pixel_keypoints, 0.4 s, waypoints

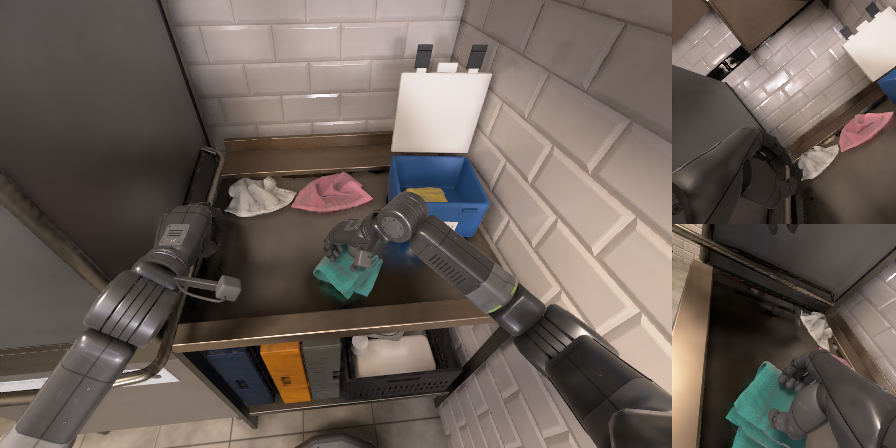R 18 87 682, -2 69 73, -83 -41 37, 38, tips 15 21 124, 21 73 125, 4 74 125, -12 74 121, -27 76 109. L -224 16 548, -1 11 99, 1 99 -11, 18, tips 15 -30 124, 21 -63 125, 4 -64 125, -12 -64 122, -28 -66 109. Base. Head -6 46. Camera 1476, 0 -70 -72

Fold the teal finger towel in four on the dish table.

R521541477522595491499571485t500500500i500500500m500500500r500500500l500500500 L348502499380524500381498499t500500500i500500500m500500500r500500500l500500500 B500500500 E500500
